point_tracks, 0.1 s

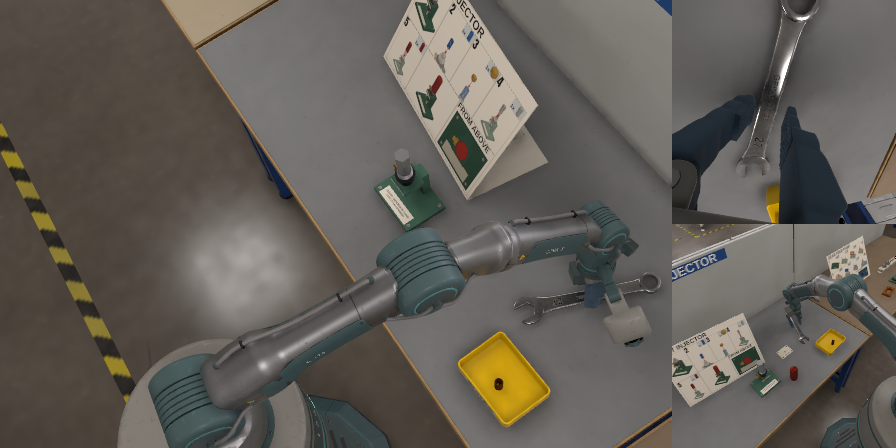R 495 145 1673, 19 55 81, 15 80 -58, 37. Base. Camera 1680, -16 -41 -90
0: (594.4, 266.5, 1.575)
1: (586.4, 285.7, 1.689)
2: (595.7, 310.7, 1.657)
base: (0.000, 0.000, 0.000)

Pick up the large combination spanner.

0: (593.8, 266.3, 1.578)
1: (585.8, 285.6, 1.692)
2: (595.2, 310.4, 1.660)
